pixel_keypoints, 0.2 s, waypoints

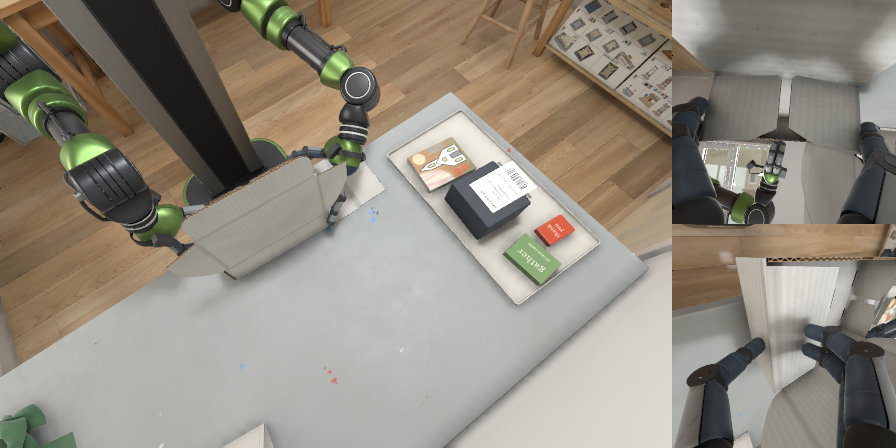R -254 23 701, 57 17 80, 65 -70 -31, 40, tips 0 -29 144, 12 30 146, -12 27 146. L -58 -76 759, -64 60 48, 49 80 -35, 126, tips 0 90 136, 12 -84 140, -12 -91 135. Base. Camera 1497, -6 -38 -92

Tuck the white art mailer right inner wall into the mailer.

R337486514373528511392504530t500502500i500497500m500500500 L507393501488486501458414501t500496502i500503502m500500500 B500500500
